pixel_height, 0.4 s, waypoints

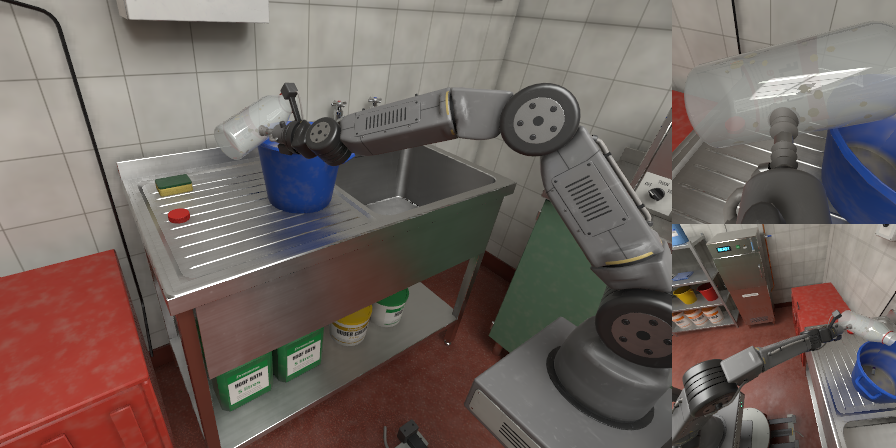R -149 265 798, -77 13 62, 57 -29 77, 0. Base. Camera 534, 3 53 85, 100 -6 0

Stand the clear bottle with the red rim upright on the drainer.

R244148237542493474500 B500500500
